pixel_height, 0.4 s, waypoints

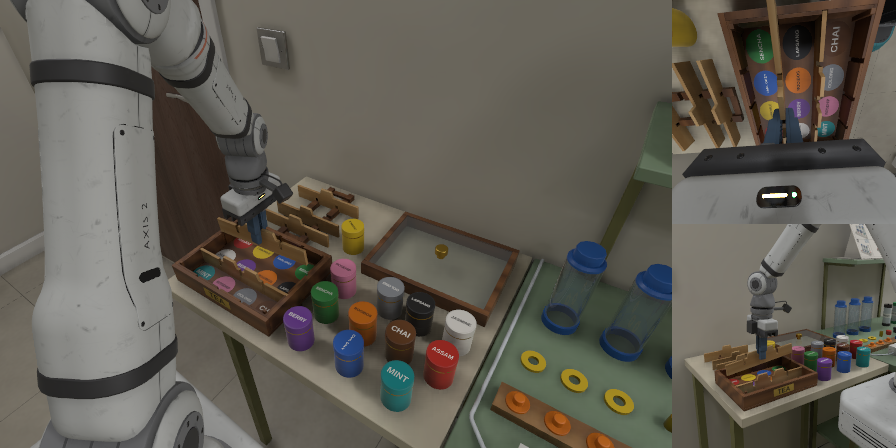R -178 537 637, -4 100 2, -58 0 -82, 5. Base. Camera 627, -3 63 78, 100 5 0

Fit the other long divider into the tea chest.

R259237083504500505495 B500500500
